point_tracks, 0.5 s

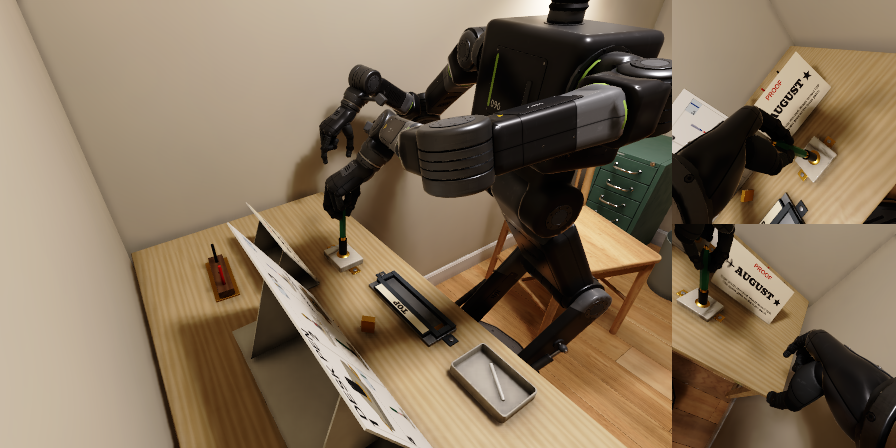R 3 -196 1093, 3 82 57, -86 31 -41, 42, tips 15 8 124, 15 85 126, 6 44 74, -10 40 66, -22 39 60. L 16 -28 897, 3 82 56, 98 -13 14, 5, tips 16 -36 124, 24 -56 125, 6 -57 125, -9 -40 59, -21 -40 54. Base. Camera 633, -3 -82 -57
0: (334.9, 114.7, 1.025)
1: (345.0, 152.9, 1.106)
2: (326.8, 158.0, 1.080)
3: (0.015, 0.008, 0.124)
4: (0.015, 0.085, 0.126)
5: (0.006, 0.044, 0.074)
6: (-0.010, 0.040, 0.066)
7: (-0.022, 0.039, 0.060)
10: (340.6, 165.4, 0.829)
11: (346.9, 210.6, 0.899)
12: (336.5, 212.0, 0.895)
13: (0.016, -0.036, 0.124)
14: (0.024, -0.056, 0.125)
15: (0.006, -0.057, 0.125)
16: (-0.009, -0.040, 0.059)
17: (-0.021, -0.040, 0.054)
base: (0.000, 0.000, 0.000)

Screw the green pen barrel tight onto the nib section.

0: (334.8, 114.8, 1.025)
1: (344.9, 152.9, 1.106)
2: (326.7, 158.0, 1.081)
4: (0.015, 0.086, 0.125)
5: (0.006, 0.043, 0.074)
7: (-0.021, 0.039, 0.059)
10: (341.1, 165.9, 0.827)
11: (345.1, 213.3, 0.889)
12: (339.2, 210.2, 0.901)
13: (0.017, -0.054, 0.118)
14: (0.022, -0.047, 0.122)
15: (0.006, -0.048, 0.121)
16: (-0.010, -0.041, 0.056)
17: (-0.021, -0.042, 0.051)
